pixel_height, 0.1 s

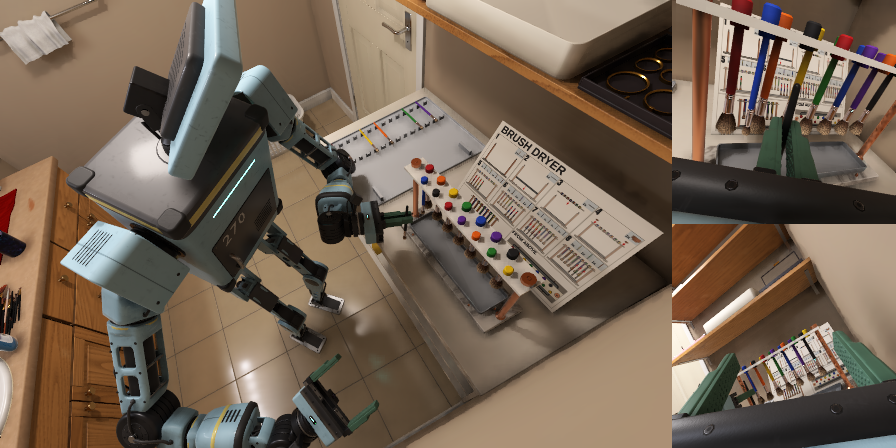R -104 684 74, 77 -45 45, 61 31 -73, 99. L 48 737 480, 99 9 8, 9 -6 -99, 7. Base. Camera 906, -17 82 54, 98 20 0

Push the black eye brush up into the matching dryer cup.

R352382222 L408215179508498491493 B500500500
